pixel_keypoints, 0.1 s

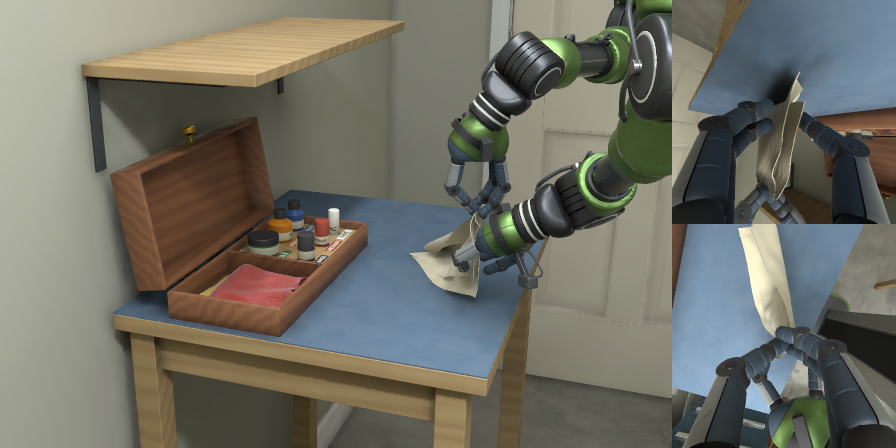R 217 -28 1317, 5 85 53, 99 -12 10, 0, tips 0 -3 144, 12 0 145, -12 9 146. L 219 61 1313, -25 40 88, -94 12 -32, 23, tips 0 20 145, 12 -19 146, -12 -19 146. Base. Camera 559, 0 -94 -33

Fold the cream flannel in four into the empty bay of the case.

R640369500t500524484i500484491m500478489 L671512500628560501647555499t500496500i500505500m500505500 B500500500
